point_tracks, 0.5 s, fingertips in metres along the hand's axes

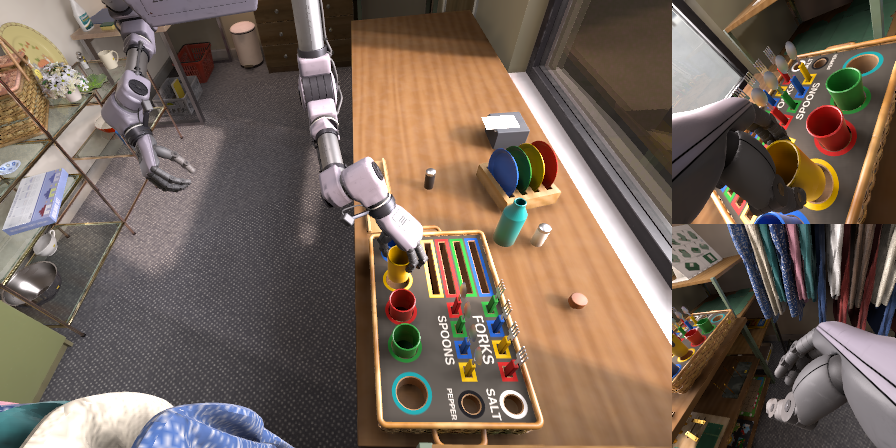R -389 -126 908, 78 38 49, -8 85 -52, 26, tips 15 26 125, 22 67 125, 5 67 125, -13 68 122, -33 68 109. L 148 84 817, 8 64 76, -80 -42 44, 51, tips 14 -12 124, 23 -77 125, 5 -80 125, -12 -43 56, -28 -40 51. Base. Camera 851, -9 -64 -77
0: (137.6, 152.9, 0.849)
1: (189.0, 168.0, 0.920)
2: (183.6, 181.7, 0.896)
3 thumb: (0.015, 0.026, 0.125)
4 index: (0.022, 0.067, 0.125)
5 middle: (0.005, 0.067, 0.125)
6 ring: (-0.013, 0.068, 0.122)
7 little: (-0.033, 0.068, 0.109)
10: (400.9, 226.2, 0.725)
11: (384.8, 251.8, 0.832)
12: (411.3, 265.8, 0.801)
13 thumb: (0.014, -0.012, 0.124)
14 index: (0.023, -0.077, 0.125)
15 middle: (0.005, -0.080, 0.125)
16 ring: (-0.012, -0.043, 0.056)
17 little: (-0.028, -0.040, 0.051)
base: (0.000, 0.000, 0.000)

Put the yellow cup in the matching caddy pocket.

0: (137.7, 152.9, 0.849)
1: (189.1, 168.0, 0.920)
2: (183.7, 181.7, 0.896)
3 thumb: (0.015, 0.026, 0.124)
4 index: (0.022, 0.067, 0.126)
7 little: (-0.032, 0.068, 0.109)
10: (398.5, 232.2, 0.740)
11: (386.9, 258.4, 0.843)
12: (407.5, 269.3, 0.817)
13 thumb: (0.016, -0.027, 0.123)
14 index: (0.022, -0.070, 0.125)
15 middle: (0.005, -0.072, 0.123)
17 little: (-0.027, -0.039, 0.052)
